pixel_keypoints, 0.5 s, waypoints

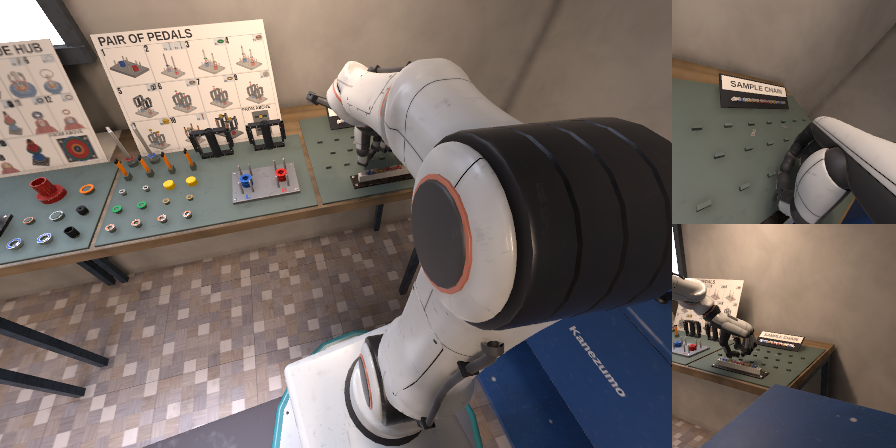R 95 -178 772, -1 57 82, 59 -66 47, 0, tips 24 55 154, 26 77 157, 9 63 91, -14 60 82, -31 58 74. Base. Camera 510, -1 -62 -78

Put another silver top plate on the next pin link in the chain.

R539342494531403495535397495t500502499i501496498m500500500r500500500l501500501 B500500500
